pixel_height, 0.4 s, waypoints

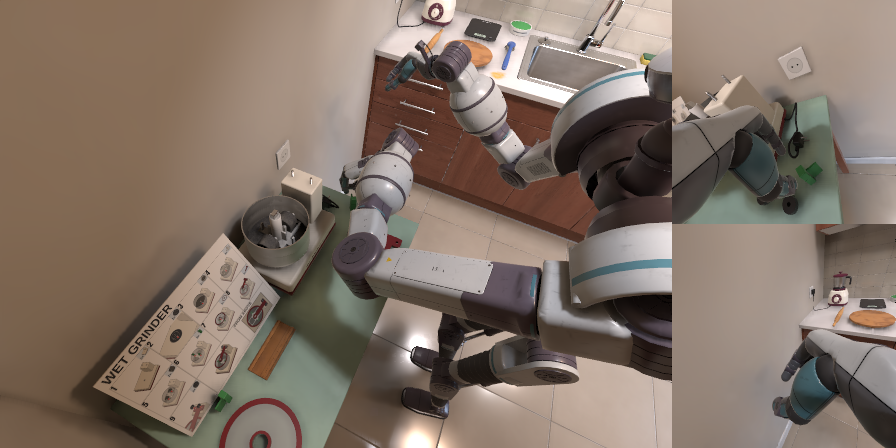R 218 661 1090, -63 77 12, 18 -1 98, 17, tips 21 32 153, 23 84 155, 8 55 93. L 109 909 809, 0 100 0, 100 0 4, 24, tips 21 -27 154, 23 -88 155, 9 -54 93. Base. Camera 1030, 4 81 59, 100 -4 0

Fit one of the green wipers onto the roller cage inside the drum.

R389081369500500500499t500500500i499501500m500500500 L353197062499495501500t500500500i500500501m500500500 B500500500
